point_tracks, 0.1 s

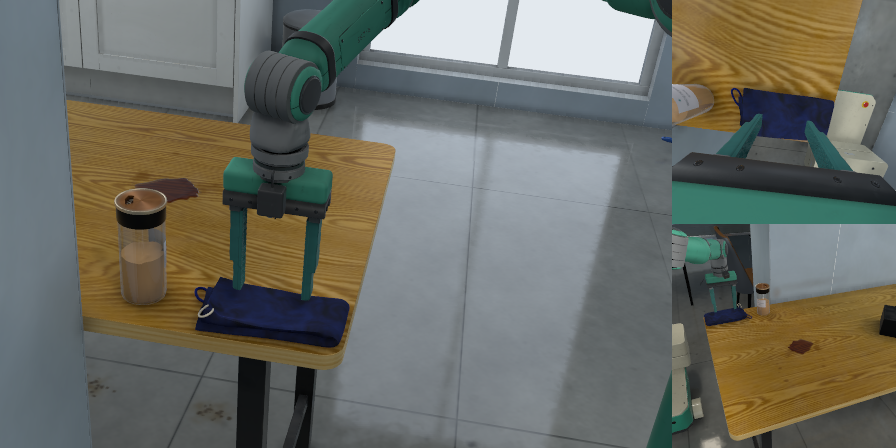R -83 78 1172, -8 87 49, 98 15 -11, 80. Camera 1430, 8 -87 -48
0: (276.1, 201.7, 1.114)
1: (235.2, 276.2, 1.178)
2: (309.3, 287.8, 1.167)

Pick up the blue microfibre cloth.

0: (276.2, 210.7, 1.121)
1: (236.4, 284.4, 1.185)
2: (307.9, 295.7, 1.174)
